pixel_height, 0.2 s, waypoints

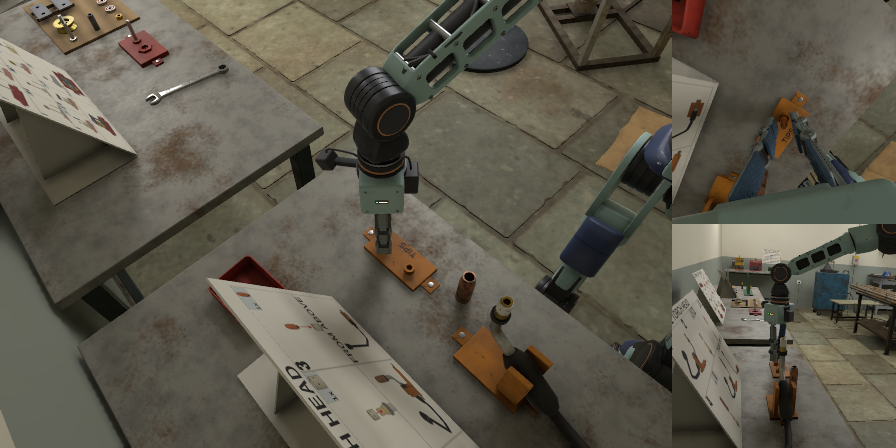R 25 651 425, 2 100 -2, 6 2 100, 25. Camera 699, -7 82 57, 100 8 0

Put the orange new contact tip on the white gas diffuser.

R383235048501500500475
